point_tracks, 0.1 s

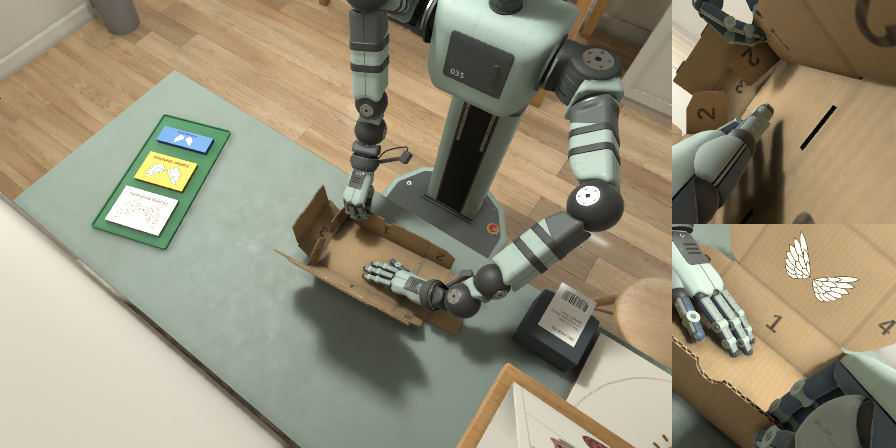R 69 -22 1123, 19 63 75, -52 71 -47, 0, tips 13 32 104, 18 41 104, 4 42 104, -10 43 102. L 144 153 1120, -20 37 91, 82 57 -5, 24, tips 46 -87 62, 22 -120 82, 3 -129 86, -15 -121 82. Base. Camera 1878, -3 -48 -88
0: (356.3, 177.8, 1.033)
1: (366.5, 210.8, 1.128)
2: (362.3, 216.8, 1.119)
3: (0.013, 0.032, 0.104)
4: (0.018, 0.041, 0.104)
5: (0.004, 0.042, 0.104)
6: (-0.010, 0.043, 0.102)
10: (414.4, 274.5, 1.011)
11: (404.3, 293.8, 1.119)
12: (388.6, 282.9, 1.121)
13: (0.046, -0.087, 0.062)
14: (0.022, -0.120, 0.082)
15: (0.003, -0.129, 0.086)
16: (-0.015, -0.121, 0.082)
base: (0.000, 0.000, 0.000)

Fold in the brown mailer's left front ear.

0: (353.7, 183.6, 1.037)
1: (365.1, 214.4, 1.133)
2: (360.9, 220.6, 1.125)
3: (0.019, 0.066, 0.083)
4: (0.016, 0.023, 0.094)
5: (0.004, 0.033, 0.099)
6: (-0.009, 0.036, 0.100)
10: (411.5, 274.9, 1.028)
11: (403.5, 293.2, 1.136)
12: (393.0, 286.3, 1.139)
13: (0.047, -0.087, 0.062)
14: (0.023, -0.116, 0.086)
15: (0.009, -0.099, 0.106)
16: (-0.014, -0.120, 0.085)
